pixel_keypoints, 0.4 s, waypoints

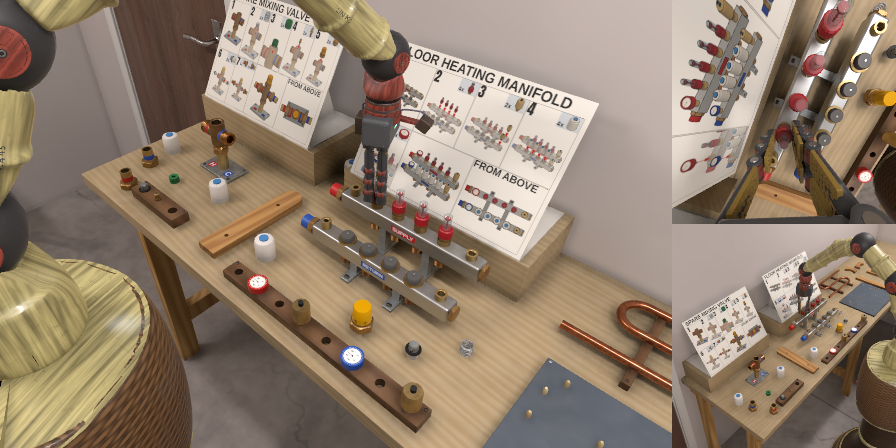R 84 -70 1022, 1 76 65, -33 62 -72, 25. Base. Camera 760, 0 -76 -65

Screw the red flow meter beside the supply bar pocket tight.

R543370500545446486535448515 B500500500
